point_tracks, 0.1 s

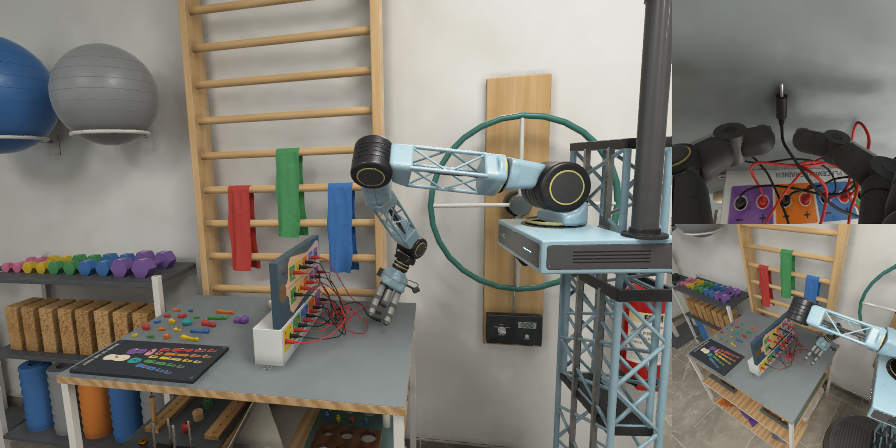R 151 322 1552, -45 89 9, -9 5 -99, 15, tips 0 -20 158, 30 122 159, 0 18 160, -30 125 157. Camera 1394, -4 -99 -15
0: (391.0, 281.8, 1.542)
1: (376.0, 309.2, 1.569)
2: (376.1, 311.5, 1.535)
3: (0.000, -0.020, 0.158)
4: (0.030, 0.122, 0.159)
5: (0.000, 0.018, 0.160)
6: (-0.030, 0.125, 0.157)

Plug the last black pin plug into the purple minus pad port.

0: (392.5, 288.1, 1.543)
1: (376.7, 314.9, 1.570)
2: (376.9, 317.5, 1.536)
4: (0.030, 0.125, 0.157)
